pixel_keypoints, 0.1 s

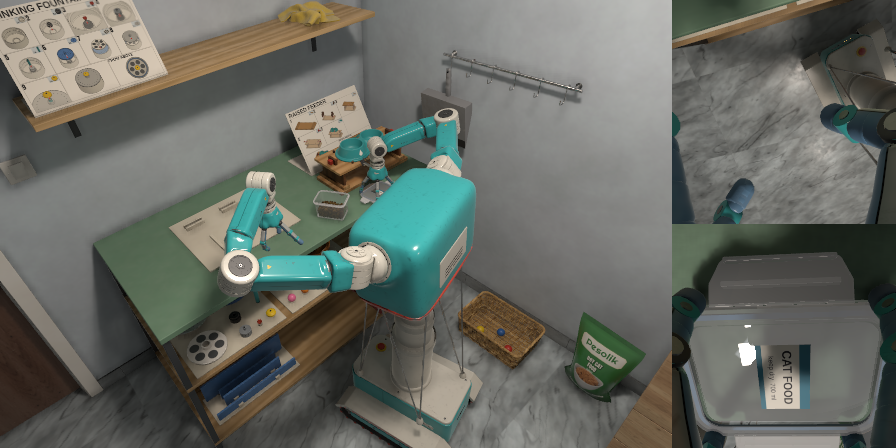R 179 -143 1956, 7 77 64, 99 -1 -10, 126, tips 0 -71 123, 74 0 122, 0 73 122, -75 0 121. L -196 49 1424, 8 76 64, 33 -63 71, 66, tips 0 40 120, 95 0 109, 0 -40 120, -95 0 110. Base. Camera 1167, -7 -77 -64

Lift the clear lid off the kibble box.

R540414500526449499556449500t502522504i456499505m508468505r531499506 L430477500443511497432535502t500499500i501500499m500500501r498500498 B500500500
